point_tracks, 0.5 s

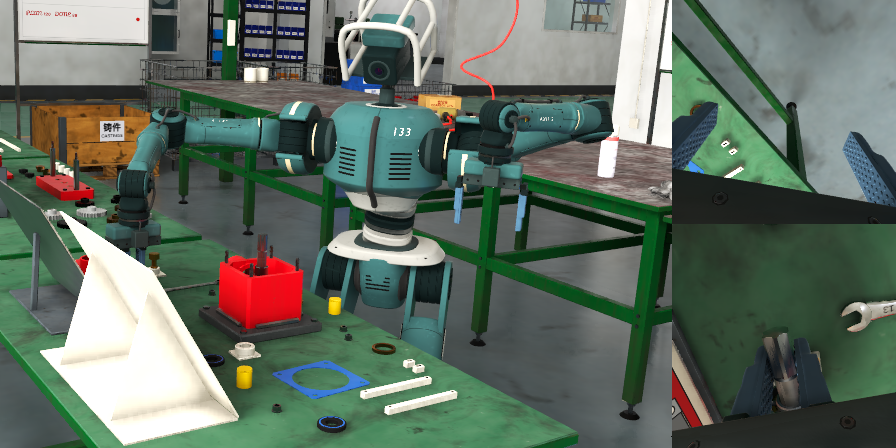R -448 116 2044, -7 97 23, 81 -8 58, 19. L 304 -6 1851, -6 97 24, 96 12 -25, 110. Base. Camera 654, 6 -97 -23
0: (132.6, 222.9, 2.016)
1: (123.4, 276.8, 2.032)
2: (140.0, 274.7, 2.055)
10: (493.4, 160.6, 1.823)
11: (520.0, 223.9, 1.834)
12: (454.8, 215.9, 1.867)
base: (0.000, 0.000, 0.000)

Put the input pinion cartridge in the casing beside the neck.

0: (162.2, 175.1, 1.976)
1: (158.0, 230.4, 1.995)
2: (165.2, 229.1, 2.010)
10: (493.7, 160.6, 1.823)
11: (520.3, 223.9, 1.835)
12: (455.1, 215.8, 1.868)
